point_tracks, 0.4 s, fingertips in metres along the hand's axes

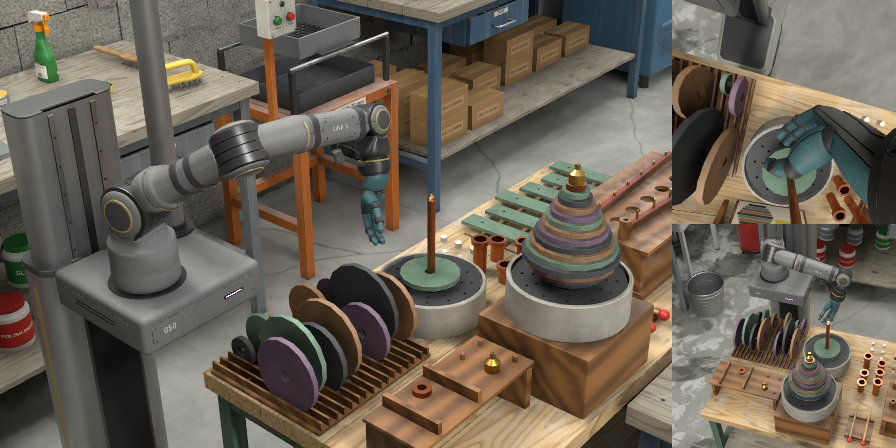R 81 19 1945, 22 86 -47, -11 50 86, 31, tips 13 18 104, 18 61 105, 3 61 105. Base. Camera 1089, -4 -88 -47
0: (363.1, 180.1, 2.002)
1: (379.7, 226.3, 1.924)
2: (375.8, 239.3, 1.967)
3 thumb: (0.013, 0.018, 0.104)
4 index: (0.018, 0.061, 0.105)
5 middle: (0.003, 0.061, 0.105)
base: (0.000, 0.000, 0.000)

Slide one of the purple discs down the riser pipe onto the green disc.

0: (347.6, 176.7, 1.881)
1: (343.4, 240.1, 1.842)
2: (346.2, 243.0, 1.892)
3 thumb: (0.013, 0.017, 0.105)
